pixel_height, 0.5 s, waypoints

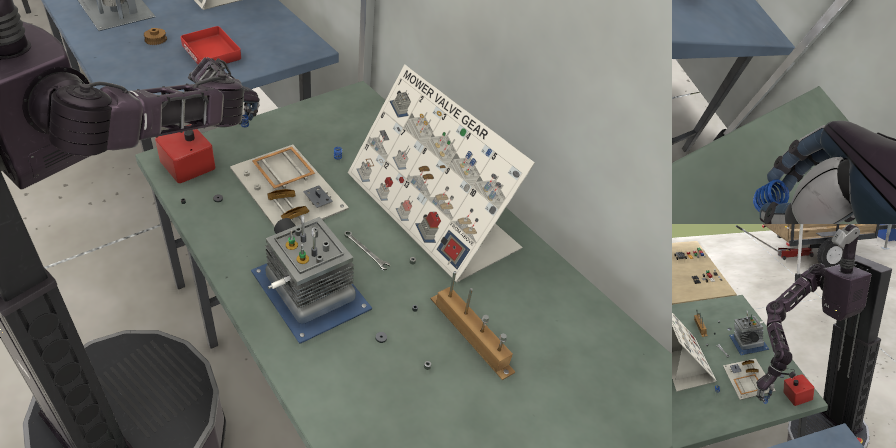R -228 1015 1421, 1 100 0, 70 -1 71, 16, tips 12 24 105, 21 52 106, 6 53 105, -8 36 48, -18 35 44. Base. Camera 1080, 1 70 71, 100 -1 0

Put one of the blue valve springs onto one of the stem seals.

R242108092500501500485t501510498i498495499m500496499r500500500l500500499 B500500500
